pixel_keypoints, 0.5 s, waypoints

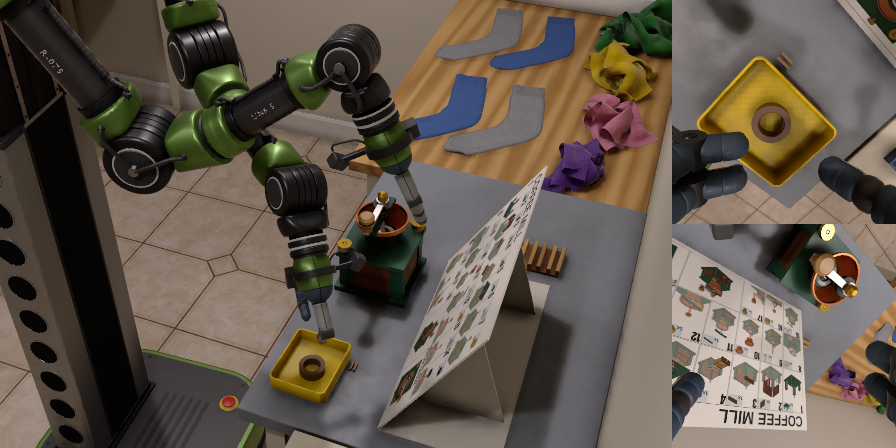R 99 -62 1283, 26 44 86, -35 -79 51, 108, tips 0 -63 145, 12 62 146, -12 62 146. L -29 168 1383, 6 81 59, 27 56 -79, 41, tips 0 29 129, 12 -29 130, -12 -29 131. Camera 1116, -1 -77 -64

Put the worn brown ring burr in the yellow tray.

R549373500584489499548387501i500500500m500500500 L478556492488662492479628490t500499500i500500500m500501499
